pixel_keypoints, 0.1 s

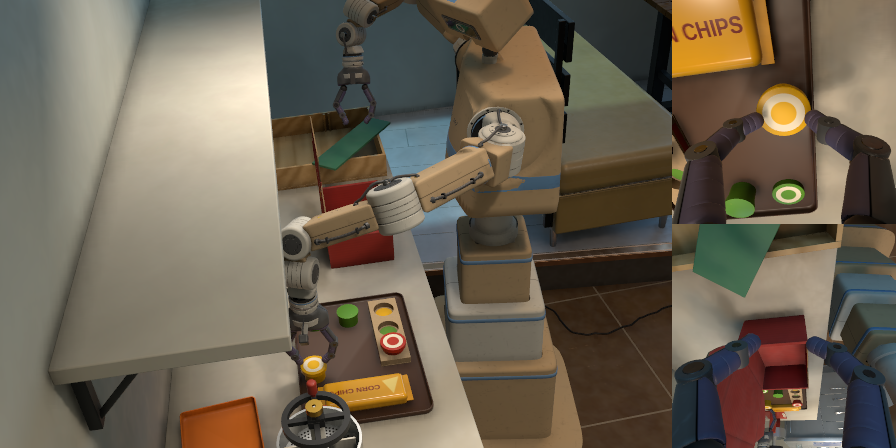R 57 -297 2200, 6 97 25, 99 -4 -11, 42, tips 0 -30 146, 0 29 146. L -51 287 1658, 9 82 57, -100 9 3, 38, tips 0 28 146, 0 -27 146. Base. Camera 2049, -9 -82 -57

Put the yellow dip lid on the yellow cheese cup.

R517279500507344500531342500t500500501i500500500 L469636501464701500488698501t500498500i500502500 B500500500
